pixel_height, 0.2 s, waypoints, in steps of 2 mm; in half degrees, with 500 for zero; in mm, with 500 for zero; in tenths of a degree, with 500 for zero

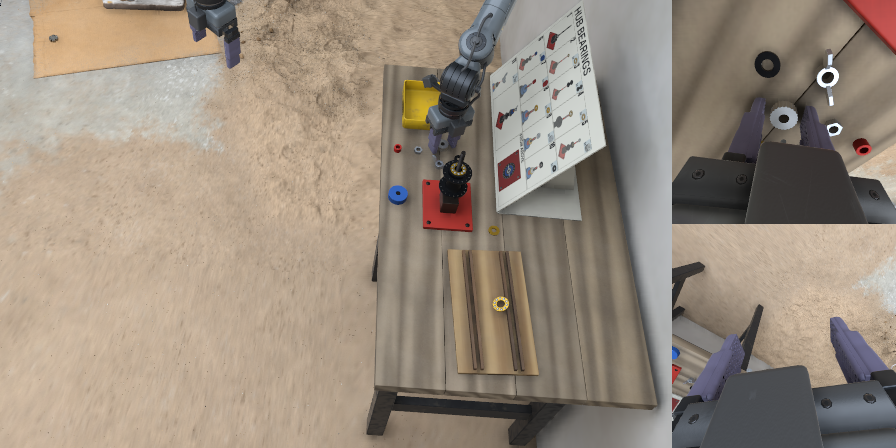R -197 1057 1097, 0 100 0, -72 0 70, 94. L 313 1316 1073, 0 100 0, -93 0 -37, 40. Base. Camera 2153, 4 84 54, 100 -5 0

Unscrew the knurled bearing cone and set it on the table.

R215046548 L442142419500500500502 B500500500
